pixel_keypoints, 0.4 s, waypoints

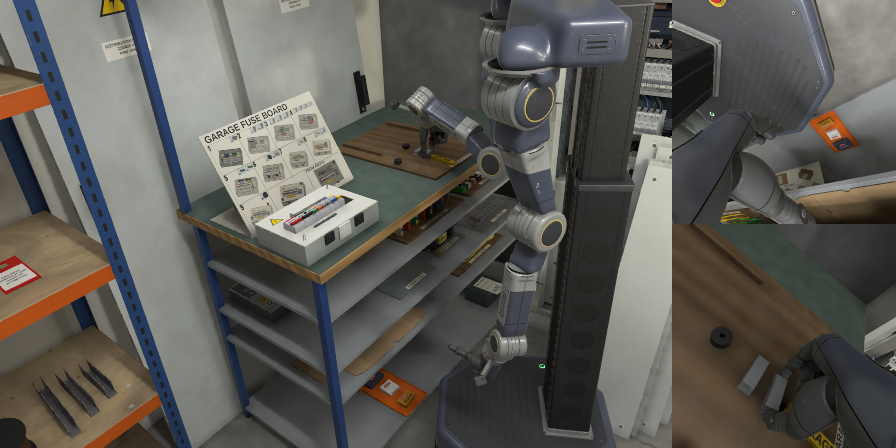R 301 -239 1817, 1 84 55, 56 -46 69, 24, tips 15 18 124, 15 72 125, 6 43 74, -10 40 65, -21 39 59. L 344 372 1503, -55 2 84, -58 -73 -36, 96, tips 15 12 123, 21 -106 124, 4 -106 125, -13 -107 122, -28 -104 102. Base. Camera 1616, -10 -86 -50

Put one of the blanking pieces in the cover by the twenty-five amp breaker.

R594329494589384497593379492t500508499i500493499m500500495r500500496l501501496 L660718500615683500636724500 B500500500
